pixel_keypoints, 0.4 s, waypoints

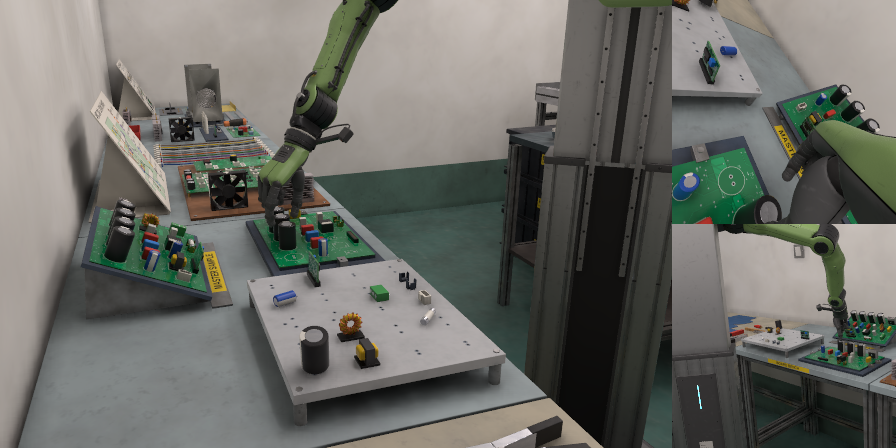R -104 -16 1178, -5 91 41, -63 29 -72, 30, tips 15 15 124, 15 78 125, 6 43 74, -10 40 66. Base. Camera 414, -2 -94 -33

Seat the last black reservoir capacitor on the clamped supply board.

R443416368429507371410512361t500500500i500499500m500500500r500500500 B500500500
